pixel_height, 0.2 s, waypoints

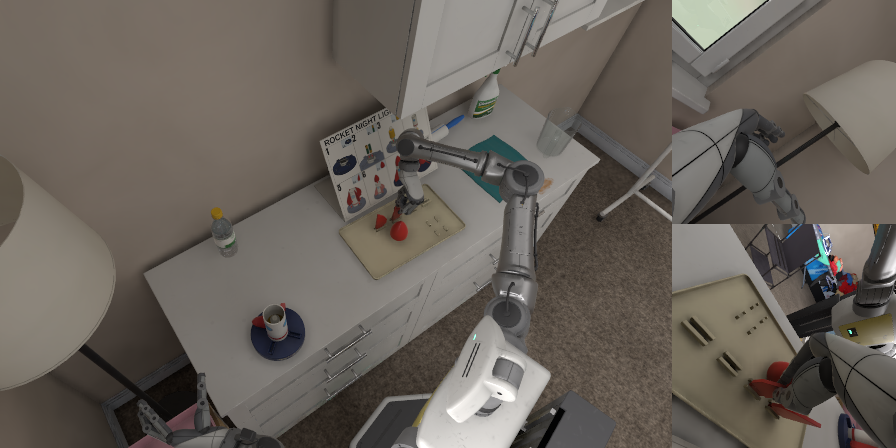R 232 1261 902, -42 90 -12, 54 14 -83, 0, tips 17 41 134, 18 56 135, 7 47 77, -11 44 68. L -317 1013 255, -49 -5 87, 87 3 49, 104, tips 9 10 133, 25 -112 135, 7 -113 135, -11 -113 131. Base. Camera 1333, 2 83 56, 100 -2 0

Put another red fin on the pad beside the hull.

R399206087500500500500t504533484i507468481m500500497r500500497 L172391320500500500500 B500500500
